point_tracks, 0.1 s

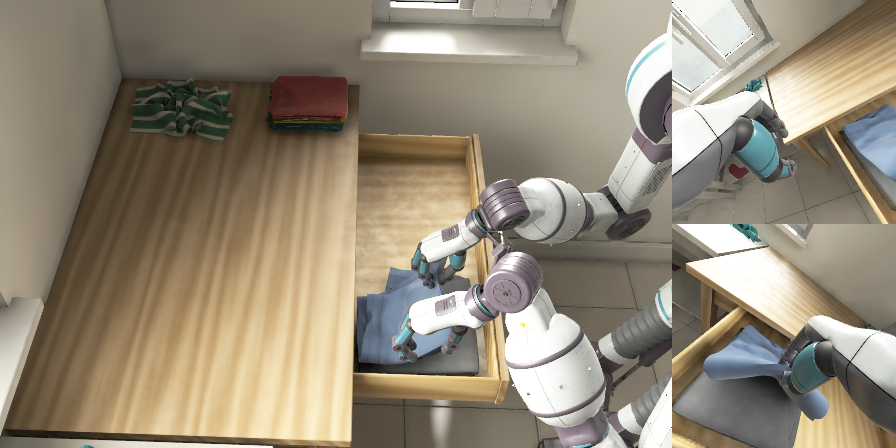R 226 124 1832, -1 67 74, -100 -2 1, 2, tips 19 50 151, 29 72 154, 6 73 154. L 175 229 1538, -1 67 74, 100 0 1, 45, tips 22 -25 153, 30 -91 154, 6 -91 155. Base. Camera 1618, 1 -67 -74
0: (442.4, 243.4, 1.743)
1: (441.5, 278.9, 1.832)
2: (431.7, 278.6, 1.832)
3: (0.019, 0.050, 0.151)
4: (0.029, 0.072, 0.154)
5: (0.006, 0.073, 0.154)
10: (435.2, 307.6, 1.449)
11: (446.1, 345.9, 1.538)
12: (411.4, 346.0, 1.538)
13: (0.022, -0.025, 0.153)
14: (0.030, -0.091, 0.154)
15: (0.006, -0.091, 0.155)
base: (0.000, 0.000, 0.000)

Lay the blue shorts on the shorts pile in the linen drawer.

0: (445.1, 244.7, 1.747)
1: (443.7, 280.1, 1.835)
2: (434.7, 279.9, 1.835)
3: (0.025, 0.076, 0.140)
4: (0.029, 0.052, 0.145)
5: (0.007, 0.062, 0.149)
10: (435.2, 307.6, 1.449)
11: (446.2, 345.9, 1.538)
12: (411.4, 346.0, 1.538)
